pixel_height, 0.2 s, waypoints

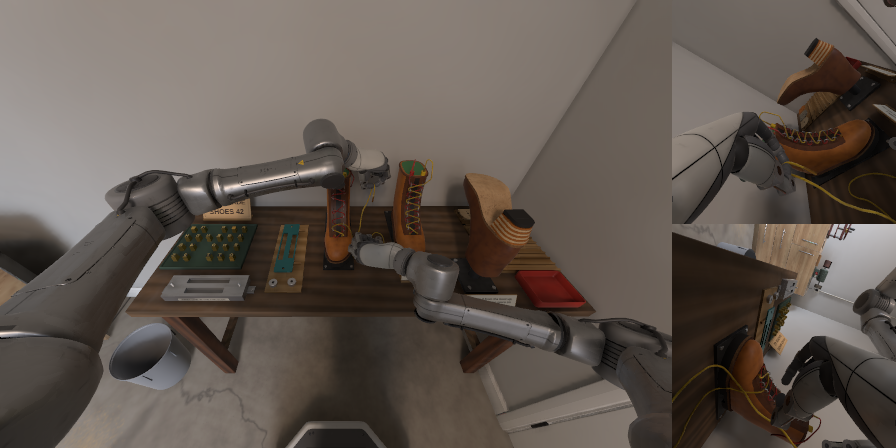R 83 474 454, -9 31 95, -100 0 -10, 5, tips 17 35 122, 19 67 123, 7 47 80, -11 44 71. L 110 359 565, 16 90 40, -95 25 -18, 0, tips 19 -44 123, 19 -59 125, 7 -49 67, -12 -46 60. Base. Head 0 42. Camera 616, 0 67 74, 100 0 0

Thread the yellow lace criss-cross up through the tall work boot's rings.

R363238139500500500501t500500500i500500500m500500500r500500500 L368202194491507509500t501490497i501509496m500501500r500500500
